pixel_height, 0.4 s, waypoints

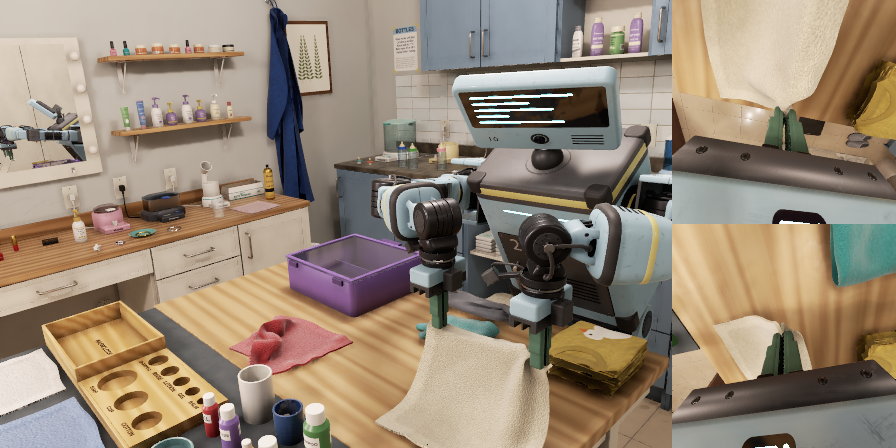R 169 476 940, 0 100 1, 76 -1 65, 3. L 304 476 780, 0 100 0, 77 0 64, 5. Base. Camera 619, -2 27 96, 100 7 0

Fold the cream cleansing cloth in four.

R442292194499499499499 L542325194500500500499 B500500500
